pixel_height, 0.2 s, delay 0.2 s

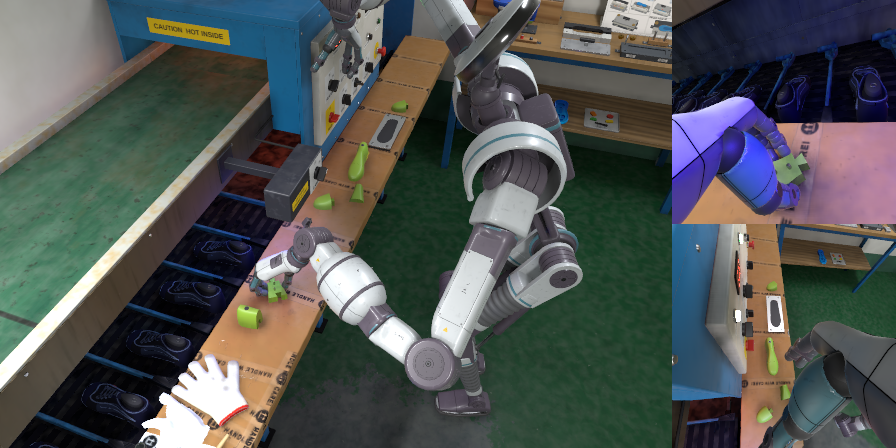R -15 783 1554, -43 90 -9, 68 39 62, 119, tips 21 -14 152, 30 130 154, 6 130 155. L -190 1246 1094, -3 98 18, 98 0 20, 41, tips 22 -26 153, 30 -87 154, 6 -88 154. Base. Camera 1274, 0 67 74, 100 0 0

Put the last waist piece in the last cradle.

R331068490t500500500m500500500 L284282055499516511485t501489498i500508498m500505499 B500500500
